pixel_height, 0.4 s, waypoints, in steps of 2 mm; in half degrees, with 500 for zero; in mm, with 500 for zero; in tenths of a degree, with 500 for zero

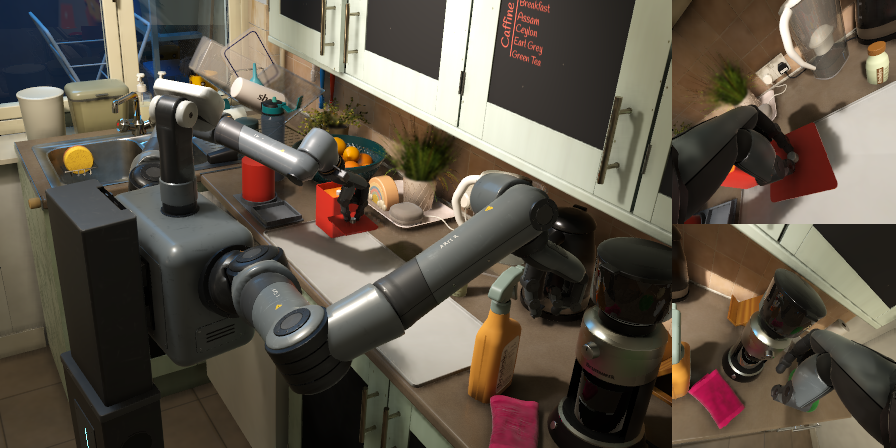R 353 611 938, 0 100 0, 100 0 4, 8, tips 17 29 123, 25 63 125, 6 44 75, -13 41 66. L 69 777 1590, -1 100 -1, -76 -1 -65, 1, tips 16 -32 123, 24 -55 125, 6 -45 64, -14 -43 57. Base. Camera 1826, 2 45 89, 100 -4 0

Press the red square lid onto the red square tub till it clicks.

R547308608500500500499t500500500i500500500m500501500r500500499 L345188538500498499499t503488496i499513495m500500500r500500499
